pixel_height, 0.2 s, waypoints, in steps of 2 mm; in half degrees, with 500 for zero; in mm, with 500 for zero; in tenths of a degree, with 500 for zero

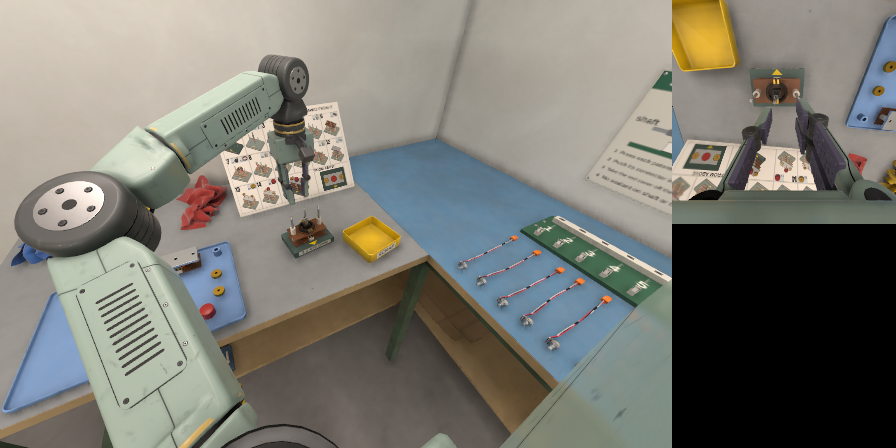R -96 344 522, -1 100 0, -84 0 -53, 31. Base. Camera 1319, 0 65 76, 100 0 0

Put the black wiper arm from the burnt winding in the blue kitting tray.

R302194480500499499494 B500500500
